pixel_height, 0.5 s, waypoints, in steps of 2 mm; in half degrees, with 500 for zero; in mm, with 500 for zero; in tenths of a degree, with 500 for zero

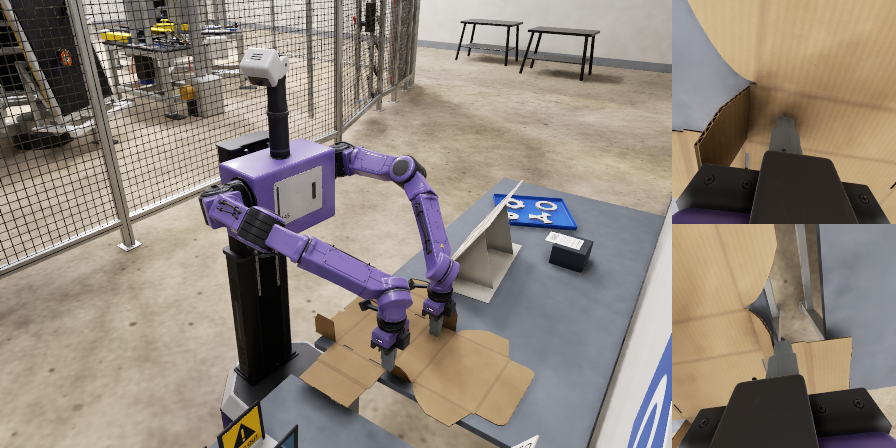R 130 876 897, 0 100 0, -62 0 -78, 0. L 287 938 1093, 0 100 0, -62 0 -78, 0. Base. Camera 1733, 0 47 88, 100 0 0

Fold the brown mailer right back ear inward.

R402353419508500493500 L434331395500500501500 B500500500
